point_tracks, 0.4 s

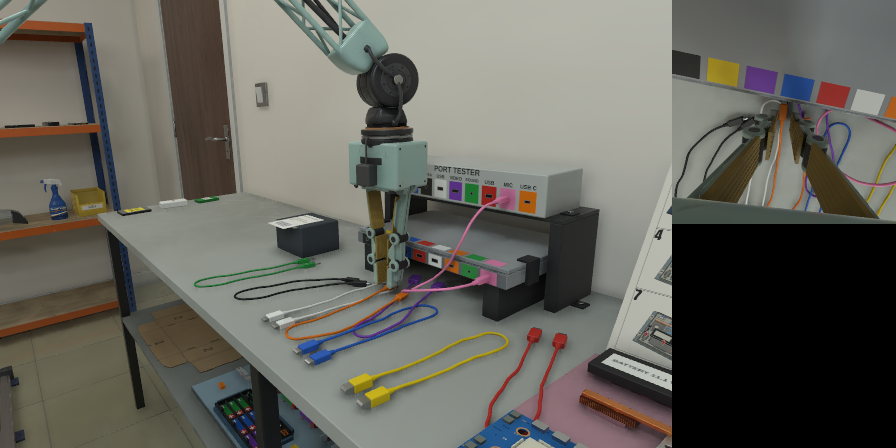R 97 89 857, 4 97 24, 64 17 -75, 21. Camera 343, -4 -97 -25
0: (386.6, 207.9, 0.828)
1: (379.2, 268.4, 0.872)
2: (395.3, 273.8, 0.841)

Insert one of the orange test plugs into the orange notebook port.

0: (386.7, 208.2, 0.828)
1: (379.8, 268.6, 0.873)
2: (395.9, 274.0, 0.842)
